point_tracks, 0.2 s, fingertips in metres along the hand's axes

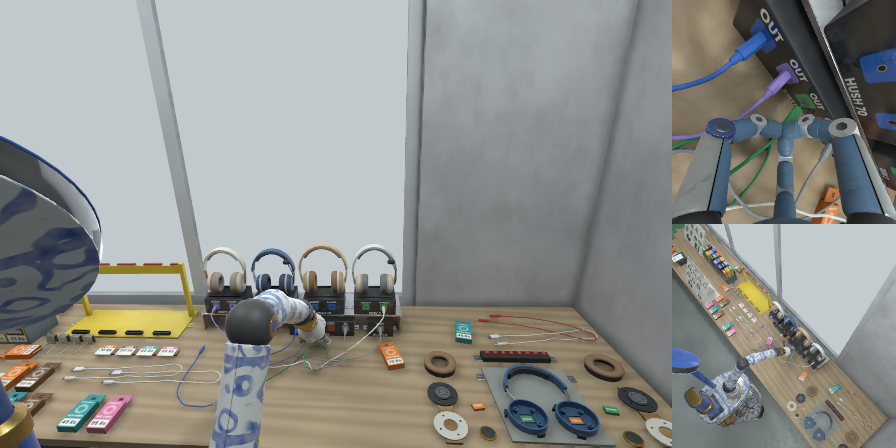R -58 379 1193, 17 53 83, 91 -41 8, 1, tips 0 -10 133, 6 2 131, -6 5 134. Base. Camera 784, -4 -94 -33
0: (309.6, 324.7, 1.093)
1: (315.0, 336.3, 1.192)
2: (320.5, 333.6, 1.194)
3 thumb: (0.000, -0.010, 0.133)
4 index: (0.006, 0.002, 0.131)
5 middle: (-0.006, 0.005, 0.134)
base: (0.000, 0.000, 0.000)

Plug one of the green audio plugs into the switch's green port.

0: (310.8, 325.4, 1.097)
1: (316.1, 336.7, 1.196)
2: (321.5, 334.1, 1.197)
3 thumb: (0.000, -0.004, 0.129)
4 index: (0.000, 0.000, 0.127)
5 middle: (0.003, -0.002, 0.126)
